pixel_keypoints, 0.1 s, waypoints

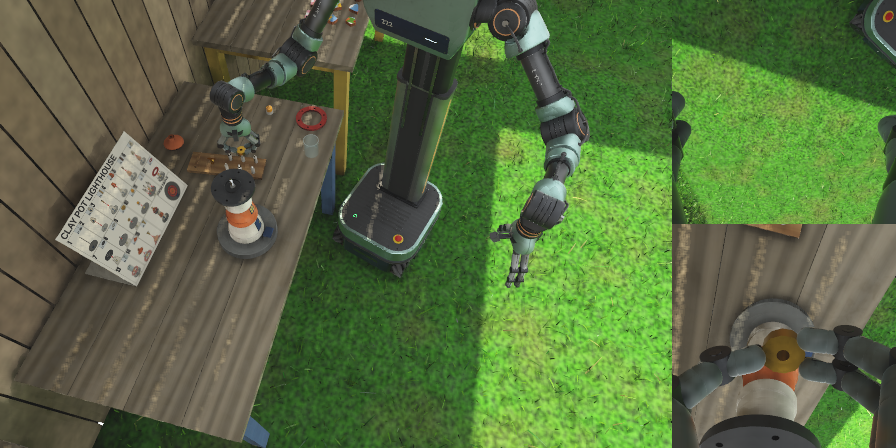R -300 -232 1475, 0 50 87, 99 -13 8, 21, tips 0 -21 130, 12 17 131, -12 17 131. L 454 85 1229, -2 50 87, -3 -87 50, 126, tips 0 79 143, 12 -78 144, -12 -78 144. Base. Camera 1444, 0 -50 -87

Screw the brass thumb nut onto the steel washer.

R388362431392404435400401436t500505498i500495497m500494497 L685515500663510500675584500t500501500i500500501m500500501 B499500500
